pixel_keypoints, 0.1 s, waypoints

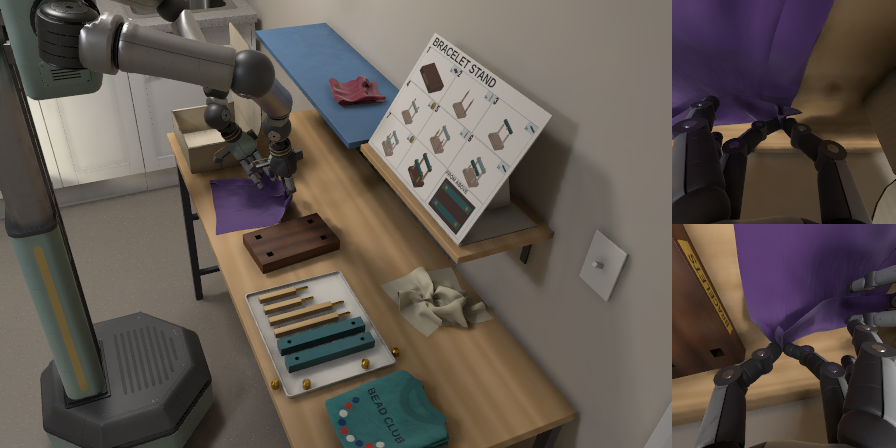R -138 -102 1789, 7 64 77, -40 -69 61, 1, tips 0 -12 145, 23 77 145, 0 7 145, -23 77 145. L -233 -176 1938, 46 57 68, -29 -62 73, 0, tips 0 7 146, 23 -79 145, 0 -10 147, -23 -82 144. Base. Camera 1113, 3 -79 -61

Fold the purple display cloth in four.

R437398492445447492443443489t500507497i500500500m500491496r500500500 L397368489418402491420410488t500486493i500500500m500520491r500503501 B500500500
